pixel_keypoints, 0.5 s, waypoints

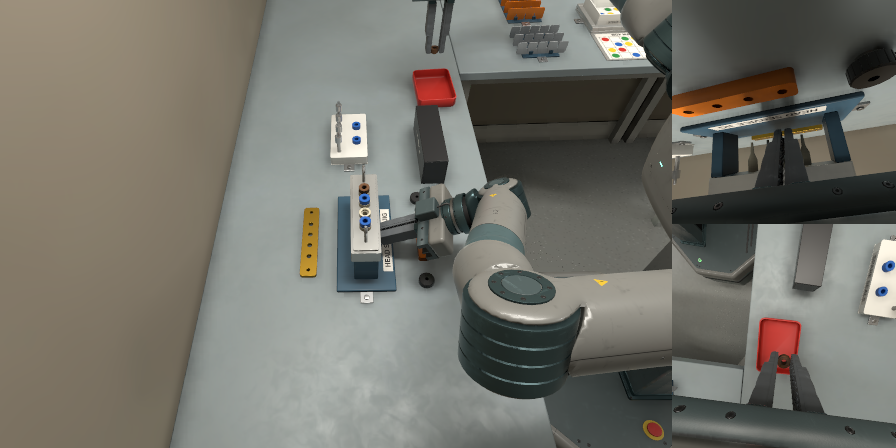R 233 -418 1047, 5 61 79, -100 2 5, 19. L 58 26 856, -83 23 51, -15 79 -60, 4. Base. Camera 729, -5 -61 -79

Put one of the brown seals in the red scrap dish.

R602204582600272575592273574 L587499499528525502530515498 B500500500
